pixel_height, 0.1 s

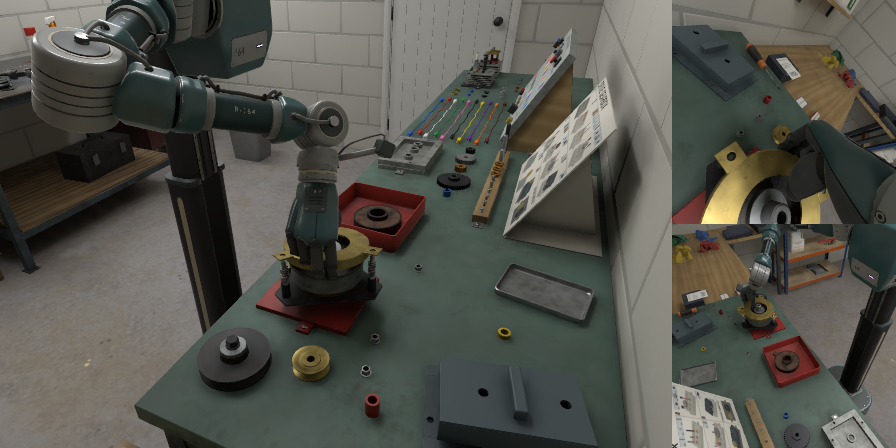R -23 426 586, 1 100 9, -9 9 -99, 14, tips 15 27 124, 24 59 126, 6 55 124, -10 42 60, -22 40 54. Base. Camera 534, -1 51 86, 100 2 0

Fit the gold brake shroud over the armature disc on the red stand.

R326267108500500500503t500498500i500502500m500503500r500500499l500500500 B500500500
